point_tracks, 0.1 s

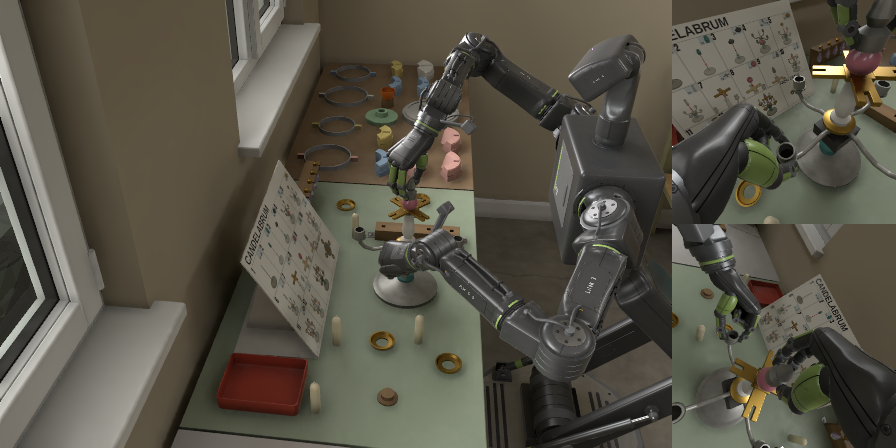R 166 -76 1547, 2 82 57, -81 35 -47, 13, tips 7 33 122, 27 64 125, 5 59 124, -10 42 56, -22 41 51. L 154 95 1518, 25 43 87, 89 25 -38, 11, tips 15 -29 124, 16 -66 125, 6 -45 63, -10 -43 56, -22 -41 51. Base. Camera 1106, -2 -82 -57
0: (409.8, 143.1, 1.479)
1: (413.2, 187.5, 1.555)
2: (402.0, 192.2, 1.539)
3: (0.007, 0.033, 0.122)
4: (0.027, 0.064, 0.125)
5: (0.005, 0.059, 0.124)
6: (-0.010, 0.042, 0.056)
7: (-0.022, 0.041, 0.051)
10: (394.7, 243.7, 1.414)
11: (410.3, 267.2, 1.512)
12: (397.3, 263.5, 1.524)
13: (0.015, -0.029, 0.124)
14: (0.016, -0.066, 0.125)
15: (0.006, -0.045, 0.063)
16: (-0.010, -0.043, 0.056)
17: (-0.022, -0.041, 0.051)
base: (0.000, 0.000, 0.000)

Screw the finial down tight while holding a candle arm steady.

0: (411.0, 143.4, 1.476)
1: (413.0, 189.4, 1.547)
2: (404.6, 190.9, 1.542)
3: (0.025, 0.071, 0.101)
4: (0.020, 0.040, 0.115)
5: (0.005, 0.044, 0.116)
6: (-0.011, 0.042, 0.056)
7: (-0.021, 0.041, 0.051)
10: (394.8, 243.8, 1.413)
11: (408.0, 266.7, 1.514)
12: (399.7, 264.3, 1.521)
13: (0.015, -0.033, 0.123)
14: (0.016, -0.059, 0.124)
15: (0.006, -0.044, 0.064)
16: (-0.011, -0.043, 0.056)
17: (-0.021, -0.041, 0.052)
